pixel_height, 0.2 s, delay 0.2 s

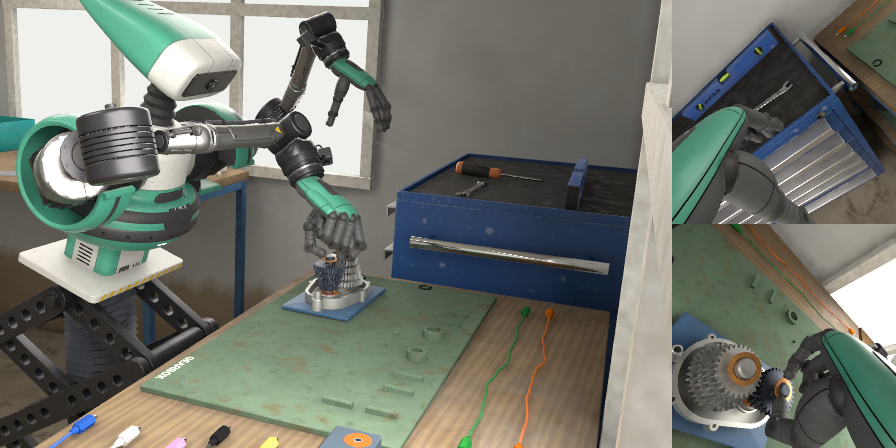R 6 338 1165, -10 98 -15, 86 1 -50, 11, tips 18 28 107, 18 65 108, 6 45 65, -10 42 58, -22 41 52. L 49 157 1608, 0 100 0, -92 0 39, 96, tips 15 12 123, 21 -106 124, 4 -106 125, -13 -107 122, -28 -104 102. Base. Camera 422, 1 23 97, 100 -5 0

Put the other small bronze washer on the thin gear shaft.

R330265079518500489496t500502500i500498500m500500500r501499501l500500500 L355122266
